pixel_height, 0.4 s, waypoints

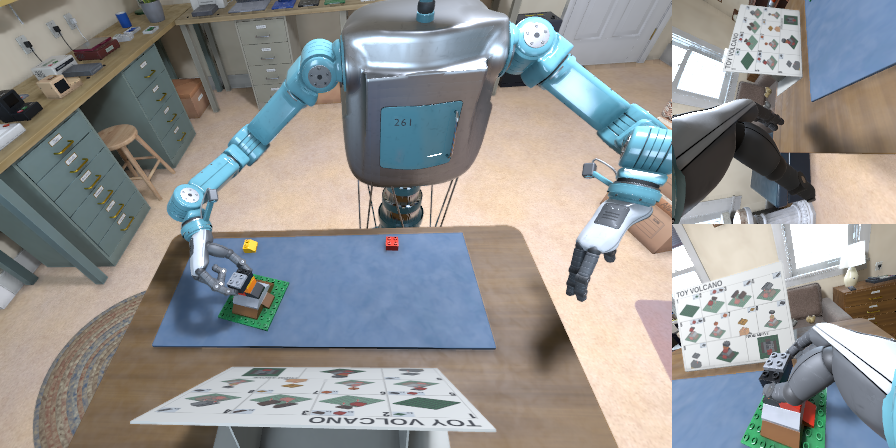R -261 576 381, 78 57 -27, -30 -4 -95, 26, tips 18 18 124, 15 73 125, 6 45 63. L 420 528 328, 20 94 -28, 81 0 58, 96, tips 15 12 123, 21 -106 124, 4 -106 125. Base. Camera 685, -6 73 68, 100 9 0

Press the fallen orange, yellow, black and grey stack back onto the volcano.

R238280108504500500485t499540486i507459482m500500500 L592273156500500500500 B500500500
